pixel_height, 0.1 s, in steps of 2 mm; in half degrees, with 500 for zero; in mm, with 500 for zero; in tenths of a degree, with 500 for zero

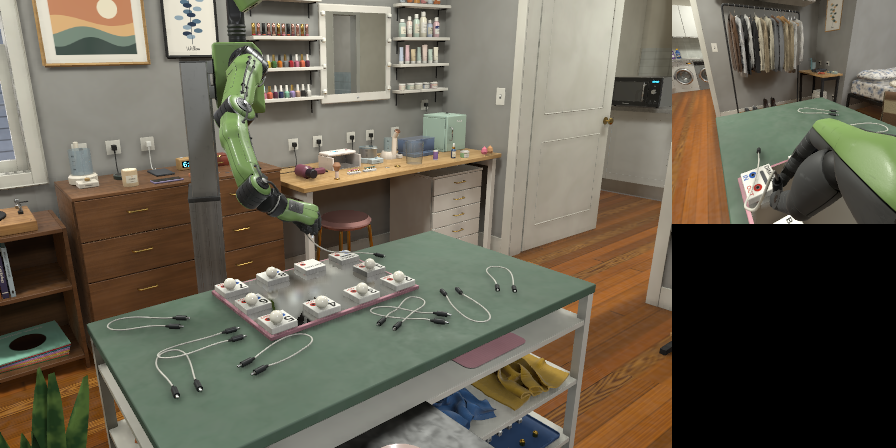R -78 448 1411, 16 81 56, 99 -11 -12, 1, tips 16 36 124, 16 58 126, 6 44 66, -10 42 59. Base. Camera 1415, -1 29 96, 100 2 0

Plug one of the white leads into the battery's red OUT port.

R302239471495508503499t500506498i500494498m500500500r500500499 B500500500
